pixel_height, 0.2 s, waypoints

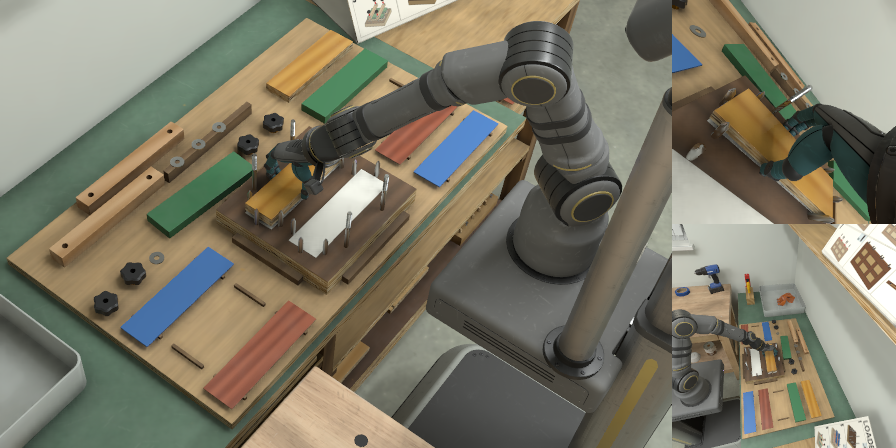R -1 1251 1097, 2 100 2, -80 0 61, 49, tips 14 9 105, 18 70 105, 3 70 105. Base. Camera 1326, 5 78 63, 100 -6 0

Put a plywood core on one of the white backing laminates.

R289186068500500500485t504535491i499479496m500487498 B500500500
